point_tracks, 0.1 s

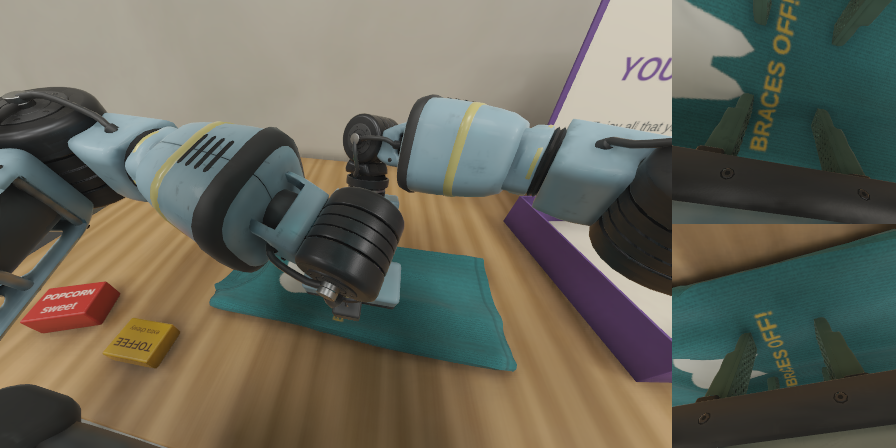R 42 61 426, -7 92 38, 98 14 -16, 56. L 26 115 365, 7 47 88, 98 13 -15, 56. Base. Head 12 42. Camera 361, 0 -74 -67
0: (364.6, 194.0, 0.381)
1: (337.3, 252.0, 0.433)
2: (376.9, 258.6, 0.420)
10: (350.6, 273.4, 0.260)
11: (374.6, 298.0, 0.360)
12: (328.3, 289.7, 0.371)
base: (0.000, 0.000, 0.000)
head: (0.211, 0.733)

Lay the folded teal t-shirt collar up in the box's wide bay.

0: (364.9, 197.1, 0.385)
1: (337.9, 254.1, 0.437)
2: (377.0, 260.8, 0.425)
10: (350.3, 276.4, 0.264)
11: (374.1, 299.9, 0.364)
12: (328.3, 291.6, 0.375)
